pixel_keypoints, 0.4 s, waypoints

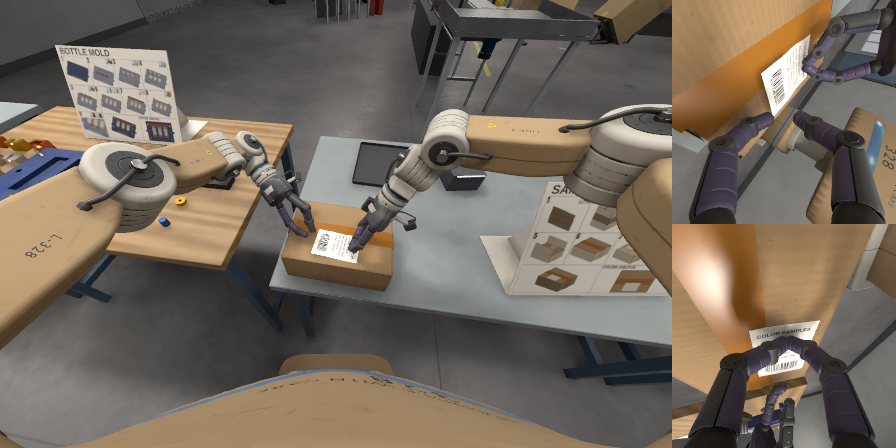R 42 50 557, -47 65 60, -18 59 -79, 0, tips 0 -1 143, 0 8 147. L -71 14 548, 61 79 9, 56 -35 -75, 20, tips 0 18 146, 0 -18 147. Base. Head 0 52. Camera 590, 0 -61 -79

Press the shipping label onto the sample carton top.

R536472481509520484508528484t500524483i500455466 L420431469459482434445502502t500524501i500477500 E499500
